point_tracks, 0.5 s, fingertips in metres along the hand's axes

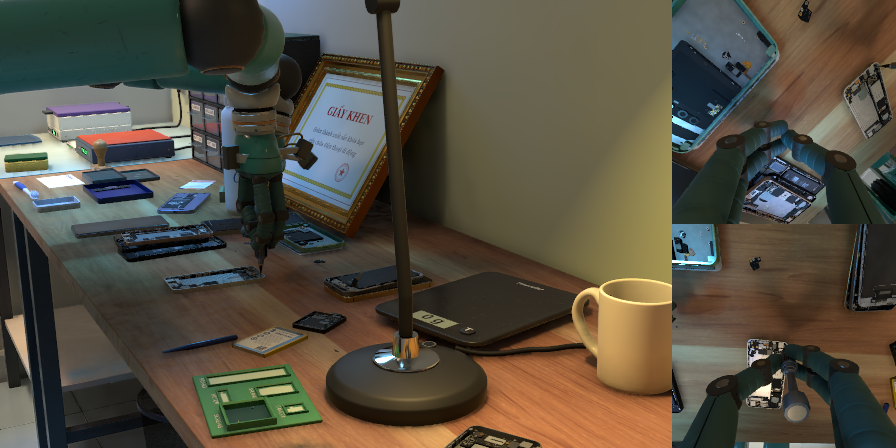R -104 19 1274, 3 97 24, 52 19 -83, 3, tips 0 -10 145, 12 9 146, -12 13 145. L -129 6 1426, -17 98 1, -34 -5 -94, 0, tips 0 6 145, 12 -4 146, -12 -3 146. Base. Camera 391, -2 -97 -25
0: (254.8, 150.6, 1.244)
1: (255.4, 235.2, 1.283)
2: (263.0, 238.6, 1.264)
3 thumb: (0.000, -0.010, 0.145)
4 index: (0.012, 0.009, 0.146)
5 middle: (-0.012, 0.013, 0.145)
10: (264.7, 149.8, 1.425)
11: (248.5, 226.4, 1.417)
12: (254.1, 227.0, 1.435)
13 thumb: (0.000, 0.006, 0.145)
14 index: (0.012, -0.004, 0.146)
15 middle: (-0.012, -0.003, 0.146)
base: (0.000, 0.000, 0.000)

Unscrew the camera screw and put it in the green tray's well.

0: (254.2, 150.1, 1.245)
1: (255.2, 235.0, 1.282)
2: (261.9, 238.0, 1.266)
3 thumb: (0.000, 0.005, 0.138)
4 index: (0.012, 0.003, 0.144)
5 middle: (-0.012, -0.005, 0.137)
10: (264.8, 149.8, 1.425)
11: (248.6, 226.4, 1.417)
12: (254.2, 227.0, 1.435)
13 thumb: (0.000, 0.004, 0.144)
14 index: (0.012, -0.002, 0.145)
15 middle: (-0.012, -0.002, 0.146)
